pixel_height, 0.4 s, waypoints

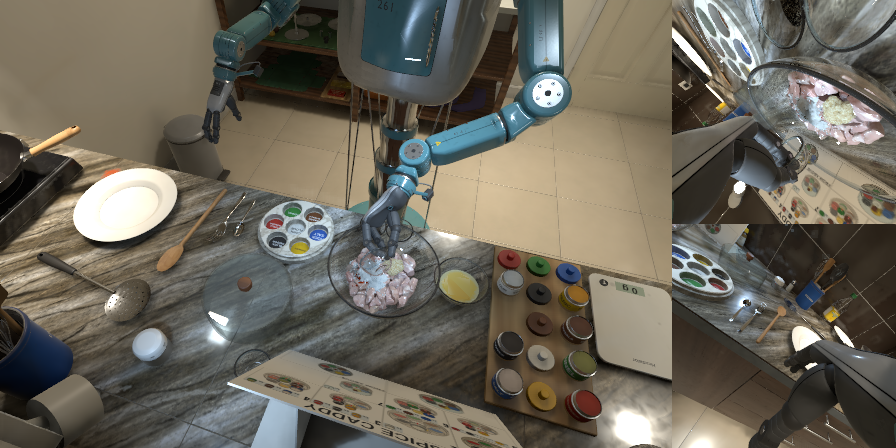R -327 693 927, 0 100 0, -47 0 -88, 96, tips 15 -12 123, 21 106 124, 4 106 125. L 101 662 458, 10 19 -98, 91 -41 1, 0, tips 13 -37 125, 24 -48 125, 6 -53 126. Base. Camera 796, -1 78 63, 100 1 0

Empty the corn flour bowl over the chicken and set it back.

R226127103 L386252131522486524501t507461480i494516492m498518490 B500500500
